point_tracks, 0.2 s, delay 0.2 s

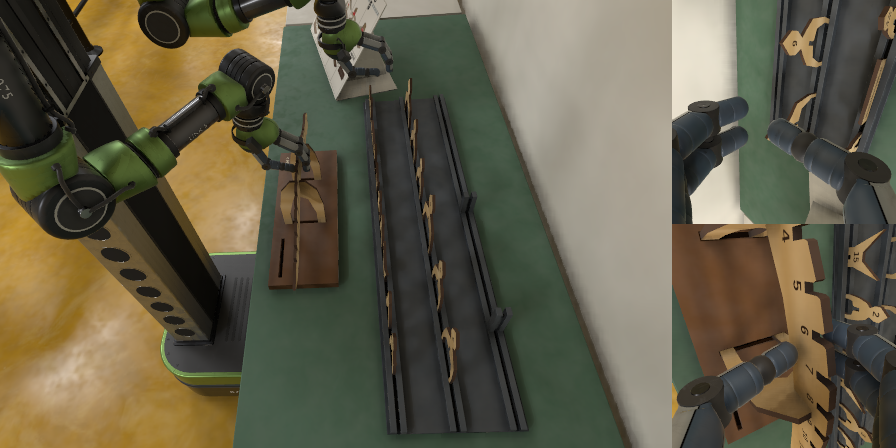R -98 -122 929, 53 50 69, 85 -32 -42, 16, tips 0 1 141, 12 34 149, -12 34 149. L 90 -345 973, 69 43 58, -72 42 56, 14, tips 0 -2 140, 12 -33 147, -12 -33 147. Base. Camera 810, -7 -59 -80
0: (253.7, 131.0, 0.847)
1: (283.4, 169.8, 0.937)
2: (296.7, 163.6, 0.922)
3: (0.000, 0.001, 0.141)
4: (0.012, 0.034, 0.149)
5: (-0.012, 0.034, 0.149)
10: (338.0, 35.8, 0.903)
11: (368.7, 76.1, 0.983)
12: (380.1, 67.1, 0.964)
13: (0.000, -0.002, 0.140)
14: (0.012, -0.033, 0.147)
15: (-0.012, -0.033, 0.147)
base: (0.000, 0.000, 0.000)

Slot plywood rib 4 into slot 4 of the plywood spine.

0: (253.0, 128.2, 0.841)
1: (283.4, 167.4, 0.930)
2: (295.8, 161.5, 0.916)
3: (0.000, 0.002, 0.140)
4: (0.012, 0.033, 0.147)
5: (-0.012, 0.033, 0.147)
10: (339.3, 37.8, 0.902)
11: (369.9, 78.0, 0.981)
12: (381.4, 68.9, 0.962)
13: (0.000, -0.002, 0.141)
